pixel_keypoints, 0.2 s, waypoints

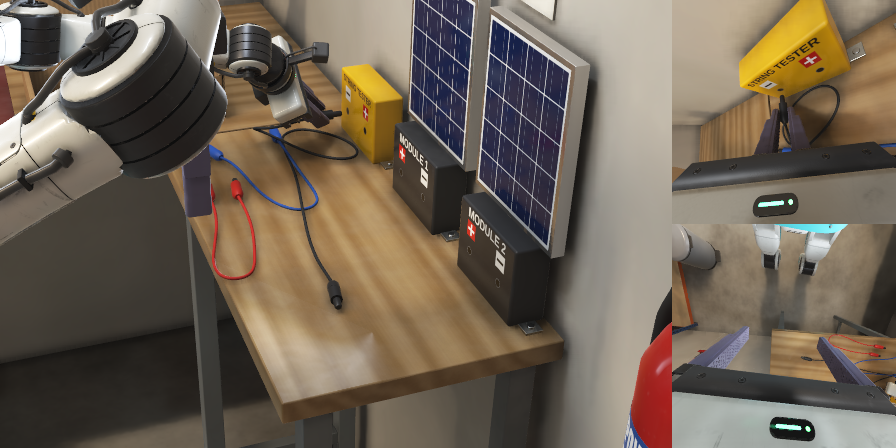R -148 -54 1034, 0 86 51, -27 -49 83, 128. L -29 -180 1711, 36 25 90, 26 90 -36, 16. Camera 767, 1 -86 -51

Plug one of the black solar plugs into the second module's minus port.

R342247500 L458294502489341503486325500
